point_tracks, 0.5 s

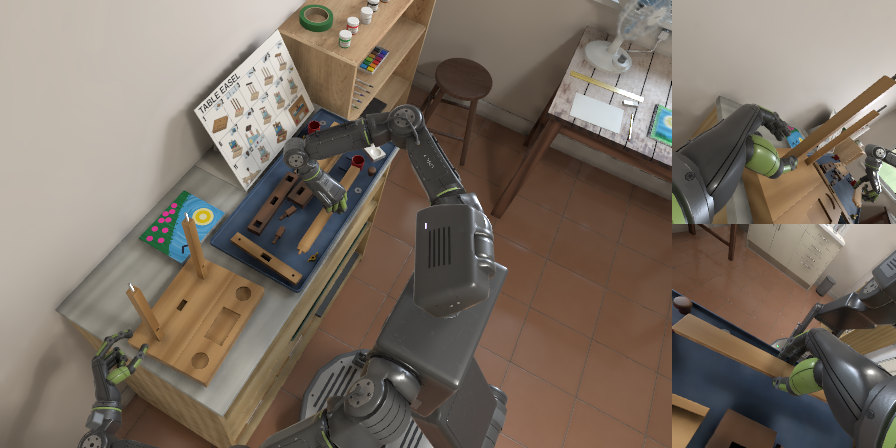R -13 -63 1486, -3 44 89, 87 46 -19, 25, tips 13 29 126, 22 68 126, 2 69 124, -10 40 66, -22 39 60. L -456 268 1142, 55 -62 55, 80 57 -16, 32, tips 15 -23 125, 24 -70 126, 6 -71 126, -10 -40 66, -21 -39 60. Base. Camera 1276, 10 -53 -84
0: (331.6, 180.4, 1.378)
1: (324.0, 198.3, 1.490)
2: (337.1, 205.1, 1.481)
3: (0.013, 0.029, 0.126)
4: (0.022, 0.068, 0.126)
5: (0.002, 0.069, 0.124)
6: (-0.010, 0.040, 0.066)
7: (-0.022, 0.039, 0.060)
10: (90.0, 383.9, 1.075)
11: (142.2, 348.6, 1.137)
12: (125.0, 334.5, 1.146)
13: (0.015, -0.023, 0.125)
14: (0.024, -0.070, 0.126)
15: (0.006, -0.071, 0.126)
16: (-0.010, -0.040, 0.066)
17: (-0.021, -0.039, 0.060)
base: (0.000, 0.000, 0.000)

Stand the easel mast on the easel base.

0: (331.9, 181.6, 1.365)
1: (325.2, 200.3, 1.475)
2: (333.9, 205.2, 1.470)
3: (0.013, 0.055, 0.119)
4: (0.022, 0.056, 0.122)
5: (0.003, 0.057, 0.120)
7: (-0.021, 0.040, 0.059)
10: (90.0, 383.8, 1.076)
11: (142.0, 348.4, 1.138)
12: (125.1, 334.5, 1.146)
15: (0.006, -0.070, 0.125)
